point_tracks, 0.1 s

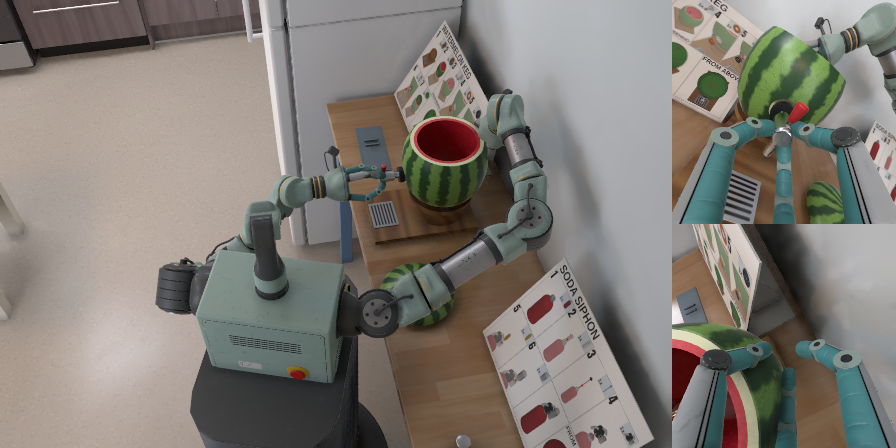R 405 -213 1805, 9 17 98, 69 70 -18, 33, tips 0 -25 146, 21 12 146, -17 17 146. L 117 -120 1826, 98 -15 10, 5 -26 -96, 19, tips 0 17 144, 16 -10 145, -14 -8 145. Base. Camera 2286, -3 -65 -76
0: (497.5, 126.8, 1.687)
1: (483.8, 133.9, 1.810)
2: (498.5, 147.7, 1.800)
3: (0.000, -0.025, 0.146)
4: (0.021, 0.012, 0.146)
5: (-0.017, 0.017, 0.146)
10: (334.5, 183.9, 1.814)
11: (380.3, 174.8, 1.807)
12: (378.6, 179.6, 1.844)
13: (0.000, 0.017, 0.144)
14: (0.016, -0.010, 0.145)
15: (-0.014, -0.008, 0.145)
base: (0.000, 0.000, 0.000)

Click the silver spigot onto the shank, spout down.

0: (492.2, 126.9, 1.688)
1: (478.6, 133.7, 1.811)
2: (493.7, 148.1, 1.801)
3: (0.000, -0.024, 0.146)
5: (-0.024, 0.013, 0.147)
10: (341.7, 184.7, 1.812)
11: (387.3, 176.8, 1.812)
12: (386.1, 179.7, 1.835)
13: (0.001, -0.004, 0.133)
14: (-0.013, 0.008, 0.123)
15: (0.012, 0.005, 0.127)
base: (0.000, 0.000, -0.001)
